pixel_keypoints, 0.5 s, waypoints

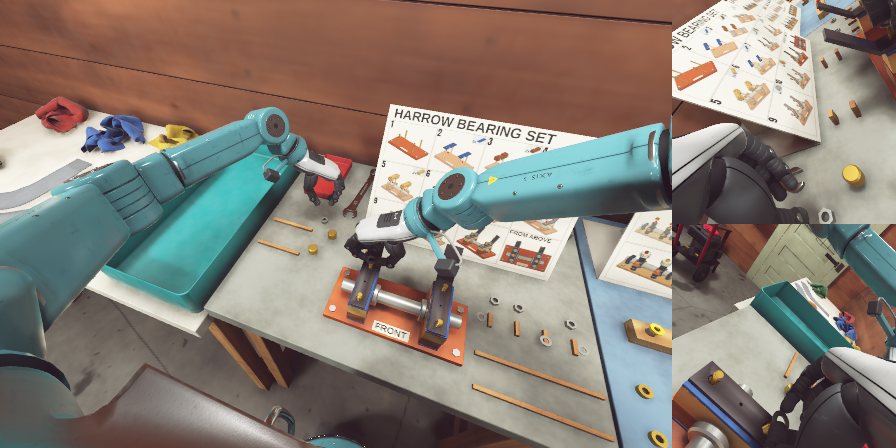R 66 71 556, -4 64 77, -94 -29 19, 5, tips 18 32 107, 18 60 108, 6 44 65. L -28 -58 698, -1 66 75, -98 13 -12, 18, tips 15 -30 124, 21 -63 126, 4 -63 126. Base. Camera 564, 0 -66 -75

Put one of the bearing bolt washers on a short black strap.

R543500518538560516529556514t500502499i501496498m500500500 Lt500500500i500500499m500500499
